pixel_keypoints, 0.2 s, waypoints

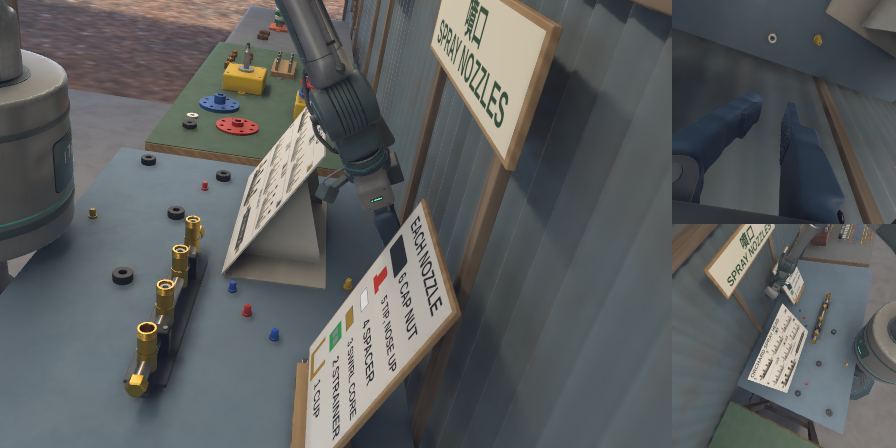R 88 4 956, 30 65 70, -13 -70 70, 28. Base. Camera 1460, 16 -86 -48

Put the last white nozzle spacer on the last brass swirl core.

R532441509
